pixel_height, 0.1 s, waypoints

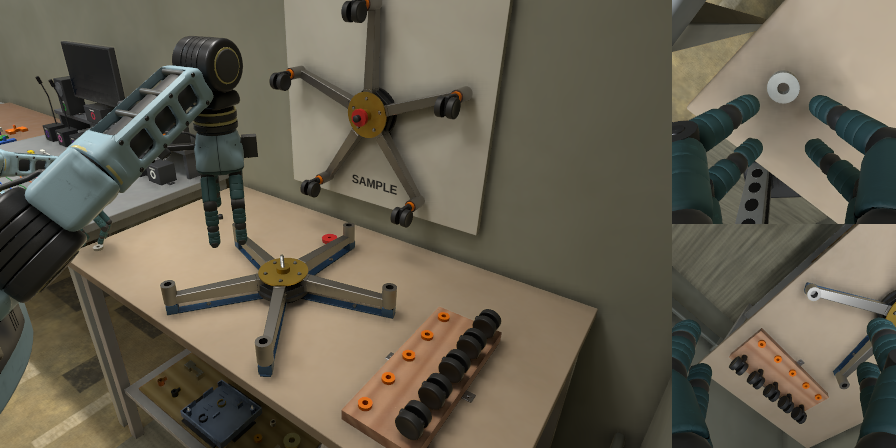R -167 317 634, 0 100 0, -20 0 98, 112, tips 19 -66 131, 19 66 131, -19 66 131, -19 -66 131. L -721 667 1200, 0 100 0, 99 0 16, 33, tips 19 25 131, 19 -25 131, -19 -24 131, -19 25 131. Base. Camera 715, -1 46 89, 100 1 0

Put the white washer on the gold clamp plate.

R227215398500500500500 L094245021500500500499i500500500m500500500r500501500 B500500500
